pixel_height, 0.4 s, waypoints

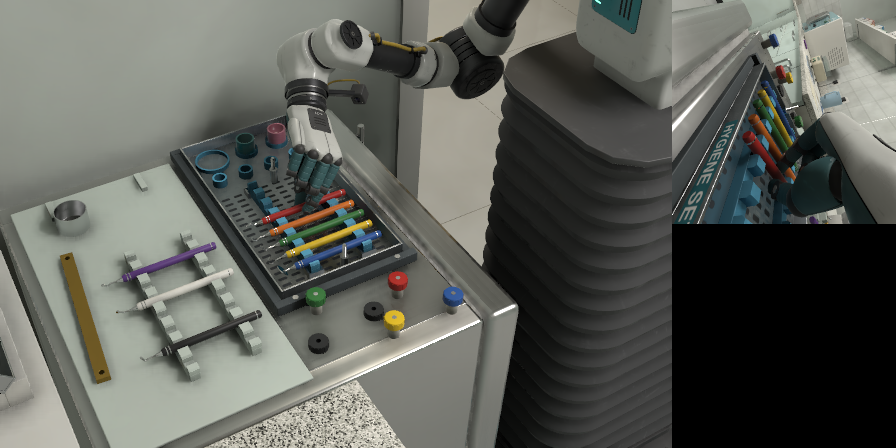R -58 870 1024, -33 82 -46, 48 -27 -83, 0, tips 15 35 124, 16 57 126, 7 44 67, -10 41 59, -21 40 53. Base. Camera 901, -1 67 75, 100 1 0

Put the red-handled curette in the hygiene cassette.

R303201031500500499502t500498500i500502500m500500500r500500500l500500500 B500500500
